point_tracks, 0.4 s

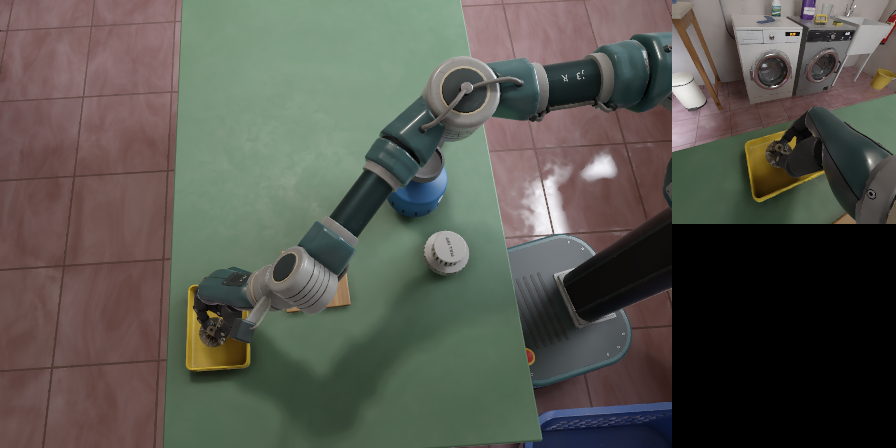R -194 164 853, -29 70 65, -83 -53 19, 2, tips 15 35 124, 16 58 125, 7 45 63, -10 42 56, -22 42 51. Base. Camera 915, 0 -35 -94
0: (224.3, 278.4, 0.775)
1: (217.6, 330.4, 0.850)
2: (206.8, 322.6, 0.855)
3: (0.015, 0.035, 0.124)
4: (0.016, 0.058, 0.125)
5: (0.007, 0.045, 0.063)
6: (-0.010, 0.042, 0.056)
7: (-0.022, 0.042, 0.051)
base: (0.000, 0.000, 0.000)

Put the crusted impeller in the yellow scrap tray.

0: (224.1, 284.3, 0.804)
1: (217.2, 333.8, 0.880)
2: (207.6, 326.8, 0.884)
3: (0.015, 0.042, 0.121)
4: (0.017, 0.051, 0.123)
6: (-0.011, 0.042, 0.056)
7: (-0.021, 0.042, 0.051)
